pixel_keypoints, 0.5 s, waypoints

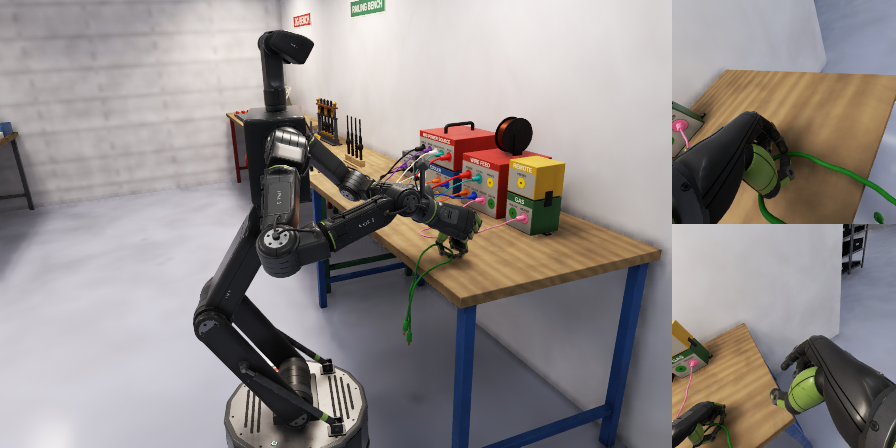R 319 7 1218, 38 31 87, 89 12 -43, 19, tips 15 23 124, 15 71 125, 6 43 74, -10 40 66, -21 39 60. L 365 109 1523, 2 97 23, -97 -4 24, 0, tips 18 -35 107, 19 -51 109, 6 -45 63, -10 -43 56, -22 -42 51. Base. Camera 1457, -5 -94 -34

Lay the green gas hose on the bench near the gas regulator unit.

R618478500620501499632503502t500500500i500500500m500500500r500500500l500500500 L617495500609550502621551498t499514501i498480499m500500507r500503509l501503508 B500500500
